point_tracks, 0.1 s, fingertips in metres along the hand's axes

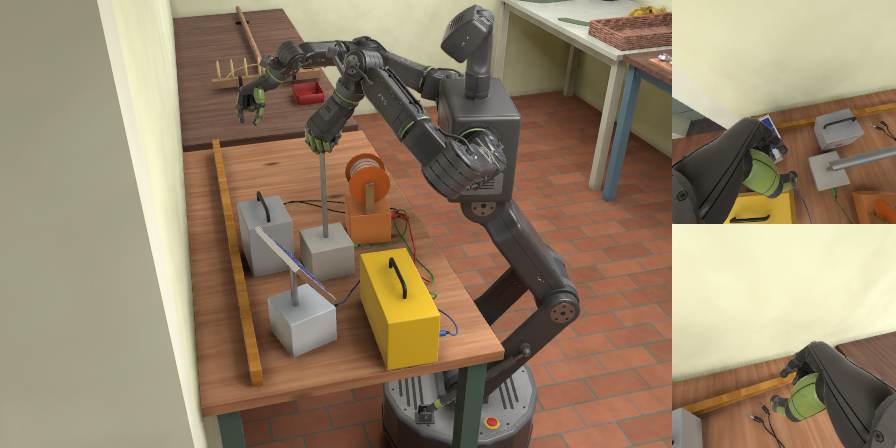R -251 -302 1914, -14 97 22, -88 -22 41, 17, tips 15 25 124, 15 69 126, 7 44 74, -10 40 66, -22 39 59. L -23 -181 1510, 9 55 83, 85 -47 22, 16, tips 15 -25 124, 15 -69 125, 7 -43 74, -10 -41 66, -21 -39 59. Base. Camera 1891, -3 -85 -53
0: (252.8, 76.6, 1.888)
1: (253.4, 119.7, 1.907)
2: (242.9, 117.7, 1.922)
3 thumb: (0.015, 0.025, 0.124)
4 index: (0.015, 0.069, 0.126)
5 middle: (0.007, 0.044, 0.074)
6 ring: (-0.010, 0.040, 0.066)
7 little: (-0.022, 0.039, 0.059)
10: (319.3, 107.6, 1.410)
11: (331.8, 140.4, 1.514)
12: (318.1, 147.5, 1.506)
13 thumb: (0.015, -0.025, 0.124)
14 index: (0.015, -0.069, 0.125)
15 middle: (0.007, -0.043, 0.074)
16 ring: (-0.010, -0.041, 0.066)
17 little: (-0.021, -0.039, 0.059)
base: (0.000, 0.000, 0.000)

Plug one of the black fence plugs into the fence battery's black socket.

0: (254.0, 88.5, 1.908)
1: (254.7, 131.0, 1.927)
2: (244.3, 129.0, 1.942)
4 index: (0.015, 0.068, 0.126)
7 little: (-0.021, 0.039, 0.059)
10: (318.9, 107.6, 1.411)
11: (331.4, 140.5, 1.515)
12: (317.8, 147.6, 1.507)
13 thumb: (0.015, -0.025, 0.125)
15 middle: (0.007, -0.043, 0.073)
16 ring: (-0.010, -0.041, 0.065)
